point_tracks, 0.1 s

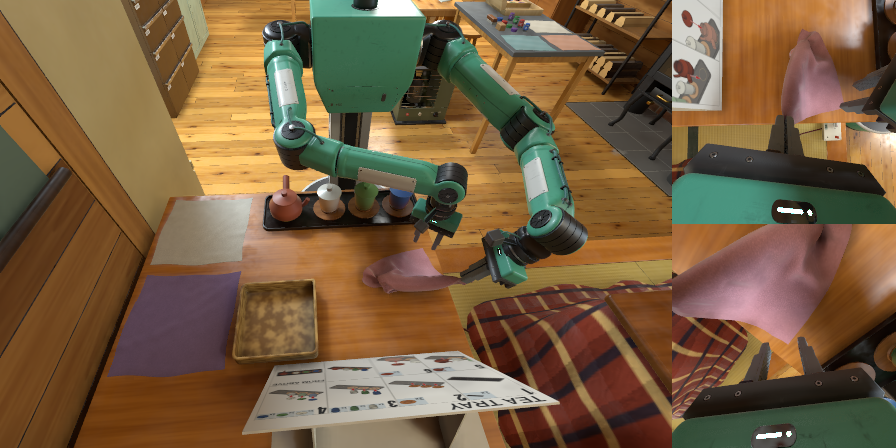R 243 46 823, -2 65 76, -86 -40 31, 40. L 305 122 706, -49 53 70, 9 -76 64, 2. Base. Camera 725, 2 -65 -76
0: (437.3, 210.0, 0.731)
1: (435.6, 244.8, 0.813)
2: (414.4, 235.5, 0.832)
10: (512.4, 251.7, 0.622)
11: (465.3, 271.4, 0.713)
12: (467.1, 279.7, 0.699)
base: (0.000, 0.000, 0.000)

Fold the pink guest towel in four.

0: (435.5, 214.1, 0.743)
1: (433.8, 247.9, 0.825)
2: (412.9, 238.8, 0.844)
10: (512.3, 251.8, 0.622)
11: (465.2, 271.0, 0.714)
12: (467.1, 280.0, 0.698)
